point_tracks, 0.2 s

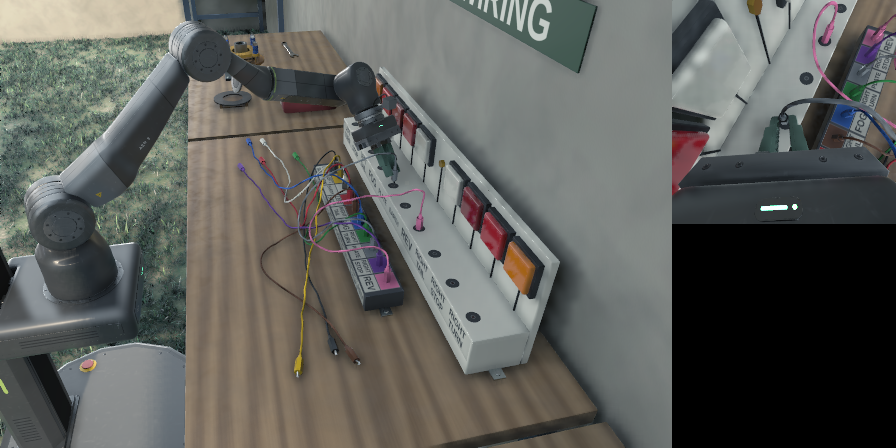R 133 -129 1248, 39 91 12, -73 39 -56, 13. Base. Camera 1520, 0 -82 -58
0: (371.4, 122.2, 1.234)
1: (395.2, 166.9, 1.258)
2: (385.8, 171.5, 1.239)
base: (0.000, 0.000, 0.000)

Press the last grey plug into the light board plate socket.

0: (371.0, 122.5, 1.234)
1: (392.9, 168.1, 1.254)
2: (387.3, 170.8, 1.243)
